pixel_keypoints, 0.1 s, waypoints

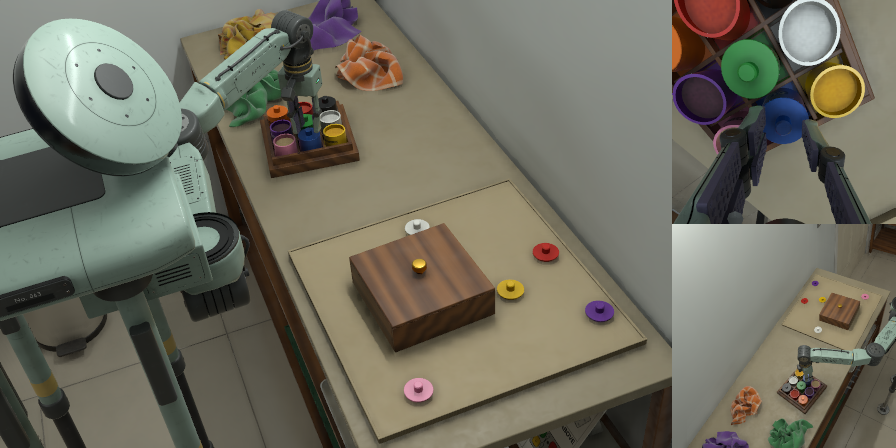R -66 -234 2096, 11 75 65, 93 15 -33, 33. Base. Camera 1290, -12 -75 -65

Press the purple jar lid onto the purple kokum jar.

R466277492462341492483346492 B500500500
